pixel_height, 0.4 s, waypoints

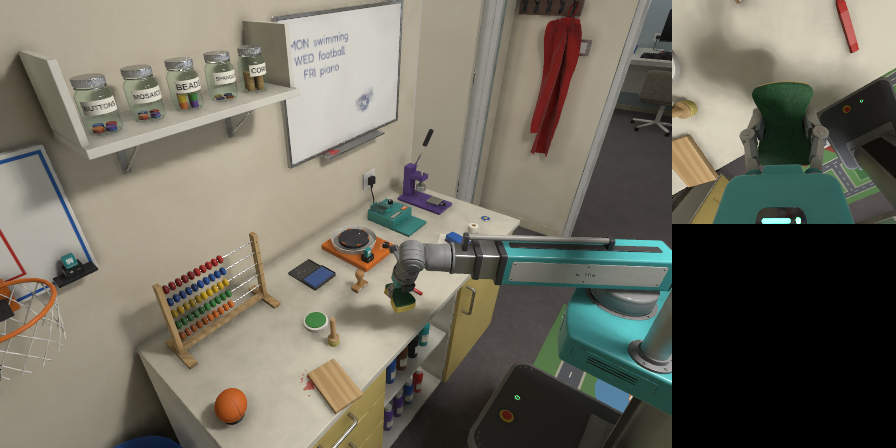R 156 829 902, -10 94 34, 95 -1 31, 40. Camera 955, -2 54 84, 100 4 0

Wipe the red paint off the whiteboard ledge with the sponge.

R398279174498500500498
